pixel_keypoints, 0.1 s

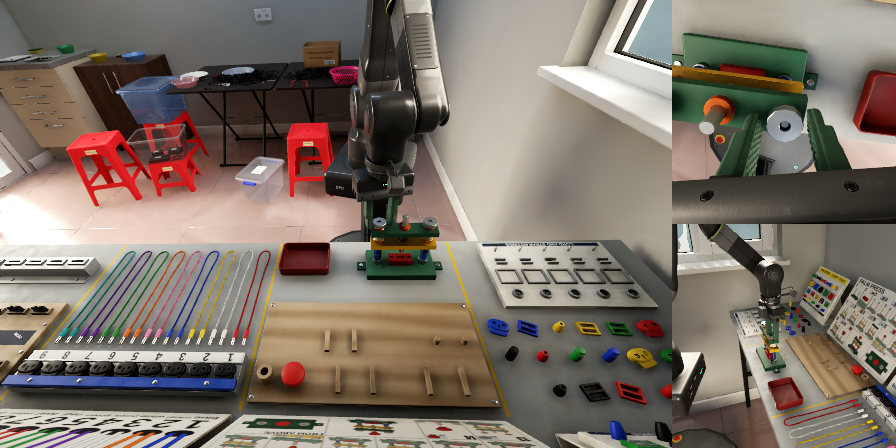R 94 -7 640, 4 77 64, -98 15 -12, 37. Base. Camera 1318, -5 -76 -64

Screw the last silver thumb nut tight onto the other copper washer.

R546420499552485514533502484 B500500500
